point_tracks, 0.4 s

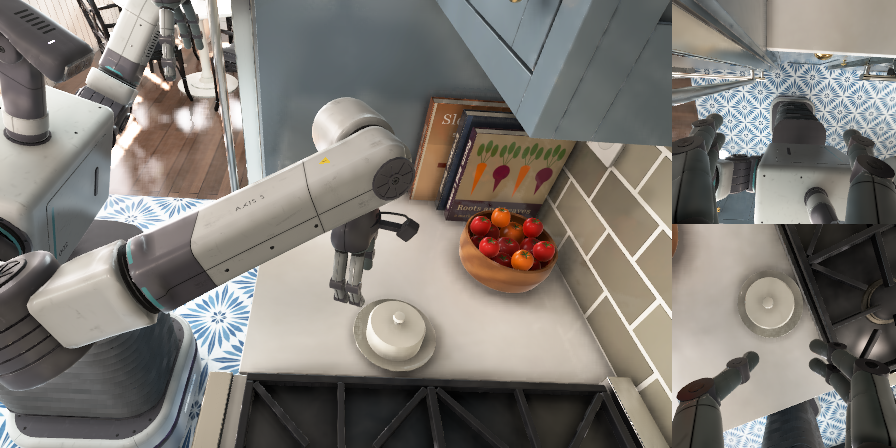R 36 82 604, 8 77 64, -36 62 -70, 55, tips 0 -36 146, 12 36 147, -12 36 147. L -280 -307 727, -7 73 68, 0 68 -73, 126, tips 0 75 145, 12 -74 147, -12 -74 147. Camera 622, 7 -73 -68
0: (355.2, 215.3, 0.528)
1: (366.3, 260.4, 0.630)
2: (350.5, 295.6, 0.578)
3: (0.000, -0.036, 0.146)
4: (0.012, 0.036, 0.147)
5: (-0.012, 0.036, 0.147)
10: (167.4, -21.1, 0.646)
11: (169.2, 70.4, 0.673)
12: (192.1, 40.7, 0.781)
13: (0.000, 0.075, 0.145)
14: (0.012, -0.074, 0.147)
15: (-0.012, -0.074, 0.147)

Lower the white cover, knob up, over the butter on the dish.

0: (353.4, 213.5, 0.526)
1: (364.6, 259.0, 0.629)
2: (348.4, 294.3, 0.576)
3: (0.000, -0.037, 0.146)
4: (0.012, 0.035, 0.147)
10: (167.4, -21.1, 0.646)
11: (169.2, 70.4, 0.673)
12: (192.2, 40.7, 0.781)
